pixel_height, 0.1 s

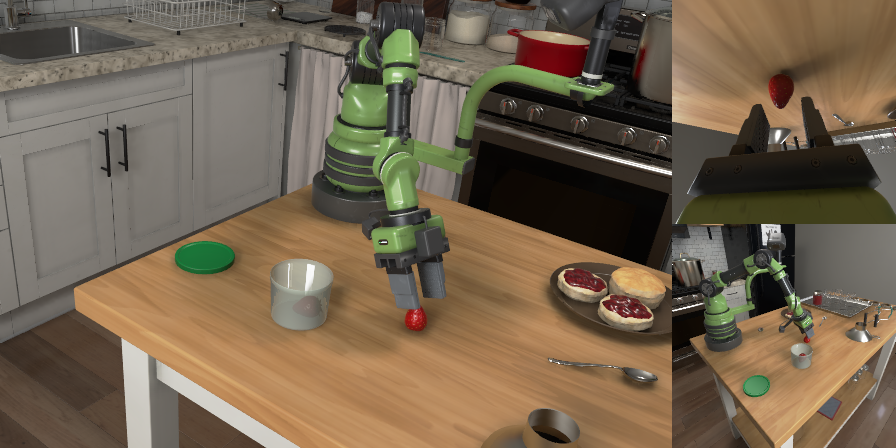R 162 493 811, 28 90 -33, 77 0 64, 42. Camera 547, 4 44 90, 100 -9 0

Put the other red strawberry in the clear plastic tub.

R419311027500502501497
